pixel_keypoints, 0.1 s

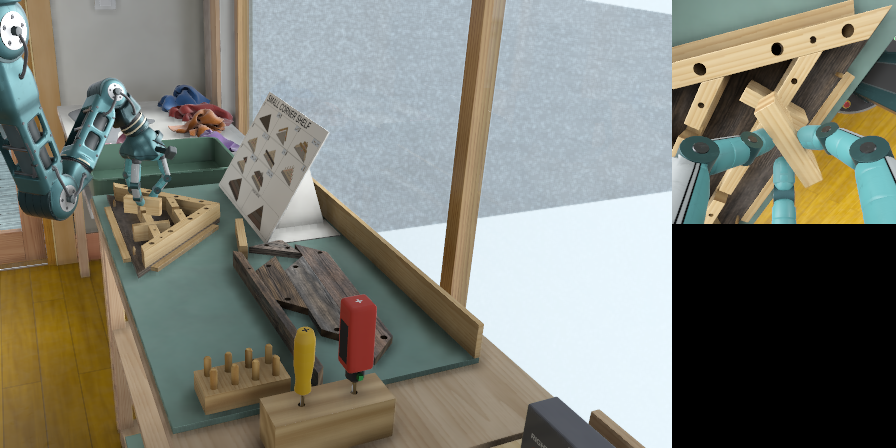R -437 -62 1630, -6 94 33, -90 9 -42, 20, tips 0 -17 151, 19 11 152, -15 8 151. Base. Camera 725, 4 -92 -39

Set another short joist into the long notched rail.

R305368534311441534302444537t500506498i489494495m508495496 B500500500
